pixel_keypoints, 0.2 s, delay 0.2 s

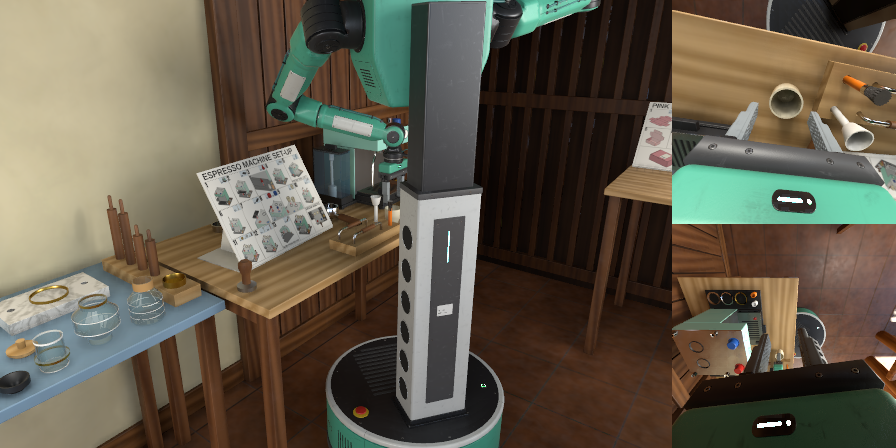R 453 -587 1872, 2 94 35, 87 15 -46, 40. L 193 -94 1757, 3 93 36, -64 29 -71, 72. Base. Camera 628, -2 -94 -35

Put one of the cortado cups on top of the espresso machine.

R627202500 L556424507548480506563470506 B500500500
